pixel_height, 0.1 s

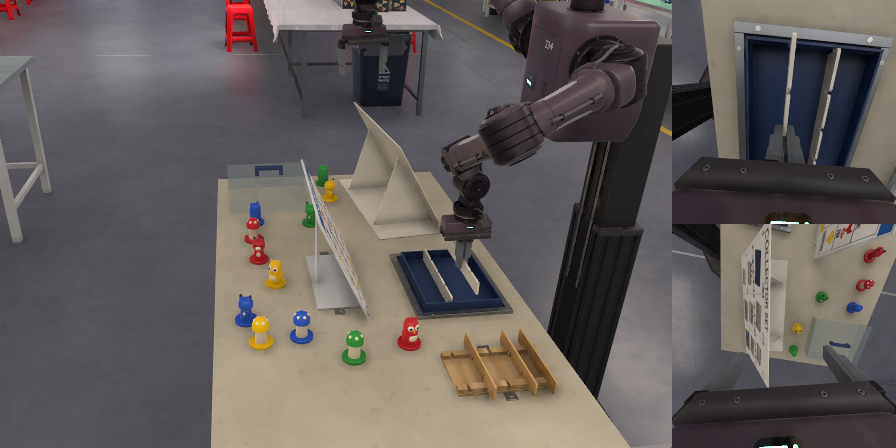R 84 426 1762, 0 100 0, -92 0 -40, 110. L 324 781 1333, 1 100 0, -99 1 -15, 3. Base. Camera 840, 1 46 89, 100 -3 0

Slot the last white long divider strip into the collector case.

R362069414500500500500 L460267042500500500497
